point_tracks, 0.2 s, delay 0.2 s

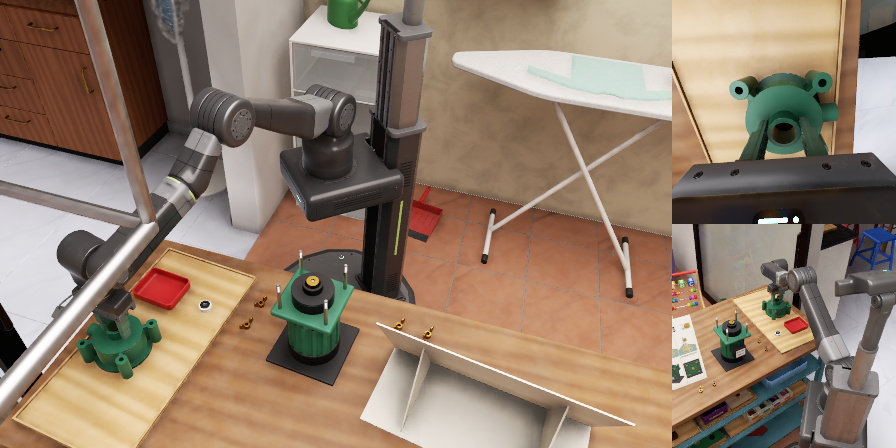R -465 222 1169, -1 74 67, -92 -27 28, 40. Base. Camera 1037, 2 -74 -67
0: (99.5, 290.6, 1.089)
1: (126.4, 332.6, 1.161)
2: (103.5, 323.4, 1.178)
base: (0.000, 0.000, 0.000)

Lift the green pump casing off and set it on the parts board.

0: (99.2, 290.4, 1.089)
1: (129.3, 333.6, 1.159)
2: (100.3, 322.1, 1.180)
